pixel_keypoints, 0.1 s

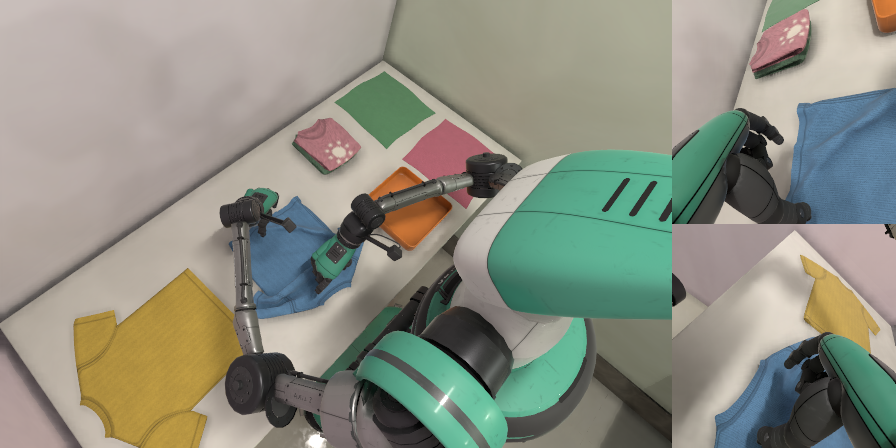R -11 135 976, -10 45 89, -69 61 -39, 49, tips 15 3 124, 15 91 125, 7 43 74, -10 40 66, -22 39 59. L -176 -15 1035, -10 46 88, -26 84 -47, 50, tips 15 -2 124, 15 -91 125, 6 -43 74, -10 -40 66, -21 -39 60. Base. Camera 992, 10 -46 -88

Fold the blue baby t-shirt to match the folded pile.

R497558514502568515484601510t501500500m500500500r500500500l500500500 L431458518428512515439476518t500500500i500499500m500500500r500500500l501500499 B500500500
